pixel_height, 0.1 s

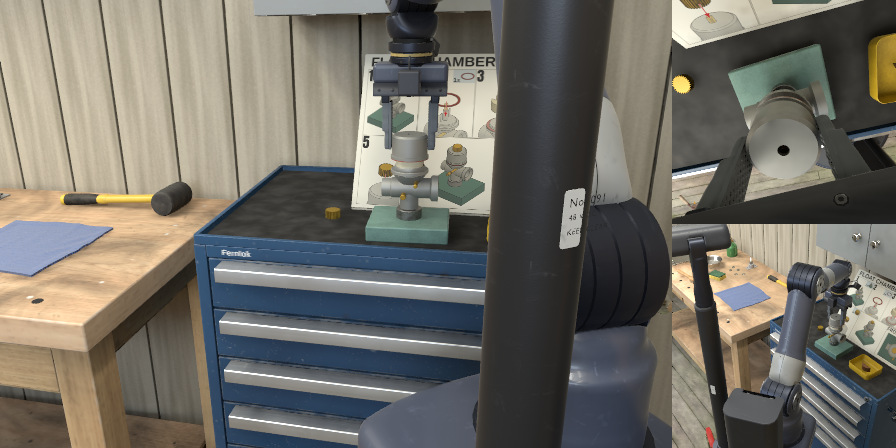R 112 213 968, 0 100 0, 98 0 -18, 56. Base. Camera 366, -1 34 94, 100 2 0

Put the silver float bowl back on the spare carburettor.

R409143148500500500493
